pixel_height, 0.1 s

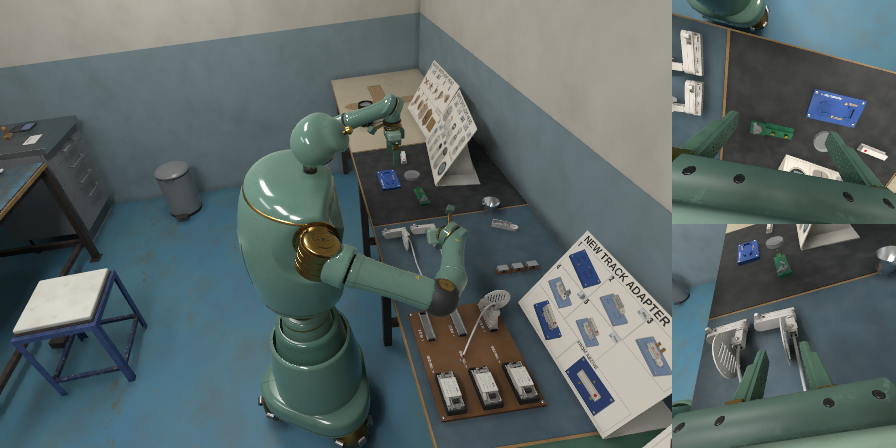R 261 964 1124, -5 60 80, 100 0 6, 40. L 144 841 1474, 0 100 -1, -11 1 99, 110. Base. Camera 1055, -6 62 78, 100 10 0

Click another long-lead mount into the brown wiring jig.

R435232081500500500490 L392155214 B500500500
